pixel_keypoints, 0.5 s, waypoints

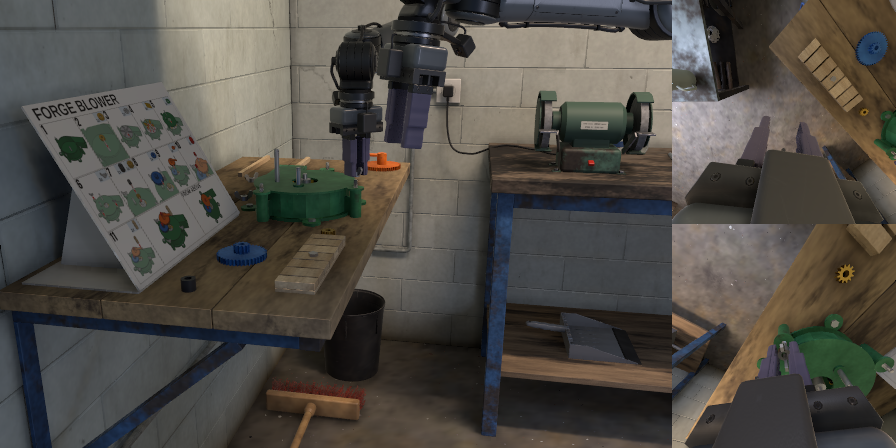R 39 -109 1297, 0 96 29, -84 16 -53, 17. L 93 -120 902, -11 96 24, -38 -26 88, 39. Base. Camera 1217, 0 -96 -29

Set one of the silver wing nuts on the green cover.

R519330502522420498514421505 L578236500 B500500500
